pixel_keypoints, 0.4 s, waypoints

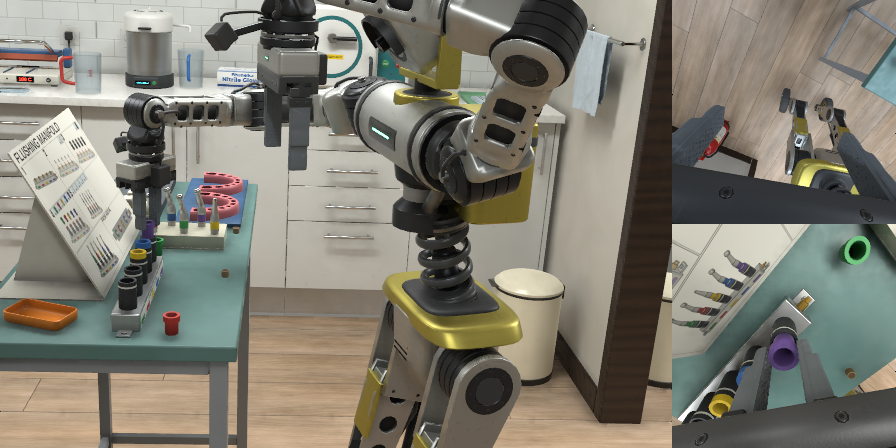R -354 -5 1651, -4 95 30, 52 -24 82, 26. L -62 -91 1051, -5 95 30, -30 -30 90, 110. Base. Camera 626, 5 -95 -30

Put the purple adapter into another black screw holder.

R311407501309501508316497495 B500500500
